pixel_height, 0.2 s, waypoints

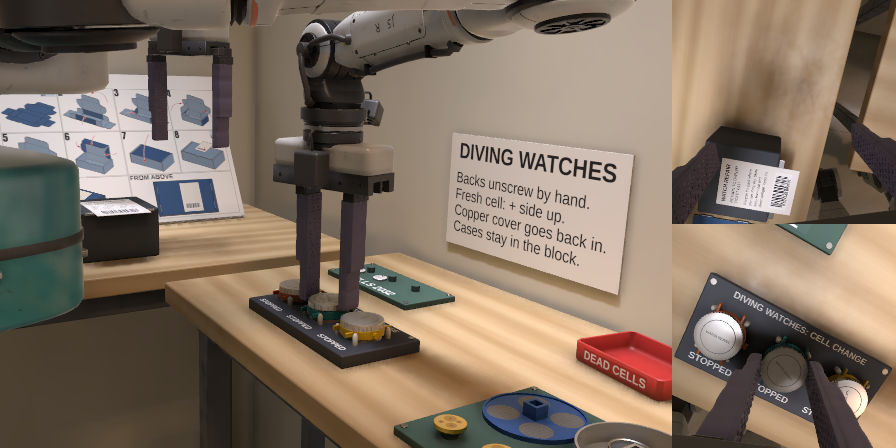R -1 235 762, 0 100 0, 78 0 -62, 44. L -219 97 1093, 0 100 0, 78 0 -62, 128. Base. Camera 277, 1 20 98, 100 -3 0

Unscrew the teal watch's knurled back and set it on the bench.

R328293041499449500490 L188135180 B500500500
